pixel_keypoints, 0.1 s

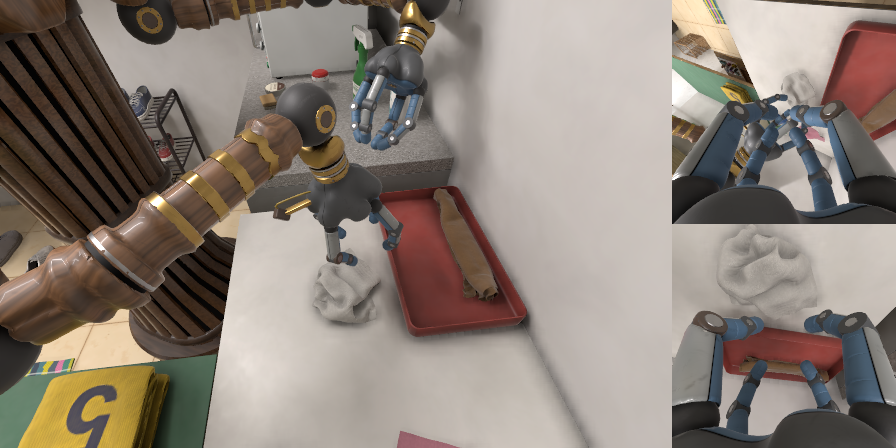R 53 26 621, 33 61 72, 45 -77 44, 84, tips 0 -52 179, 52 0 179, 0 52 179, -52 0 179. L 76 -179 648, -36 91 20, 48 0 88, 31, tips 0 25 179, 26 0 179, 0 -25 179, -25 0 179. Base. Camera 1419, -5 -68 -74

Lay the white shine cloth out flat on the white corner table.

R509462525512553522540492517t500499500i500500500m500500500r500500500 L558285500540376504529365496t500499500i501500500m500501500r500500500 B500500500
